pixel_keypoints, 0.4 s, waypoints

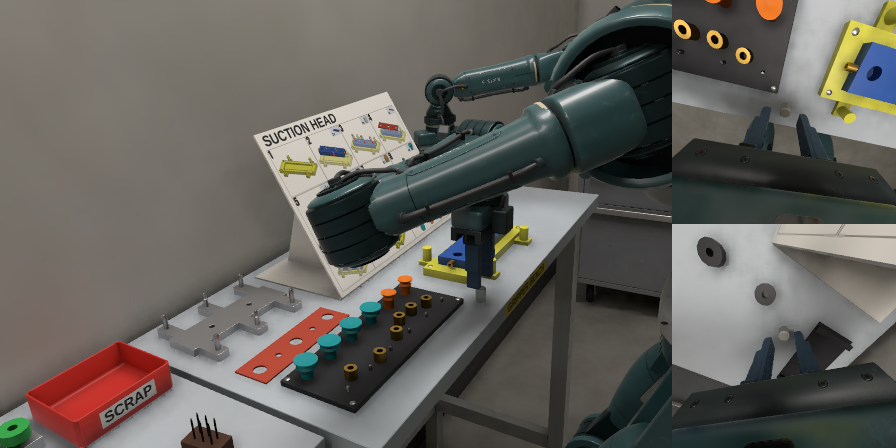R 241 -97 1402, 8 94 34, -98 13 -12, 29. L 222 78 943, 7 94 34, 57 -32 76, 37. Base. Camera 468, -8 -93 -35

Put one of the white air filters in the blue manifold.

R602360500614435500593437500 L644472503649571500637590506 B500500500
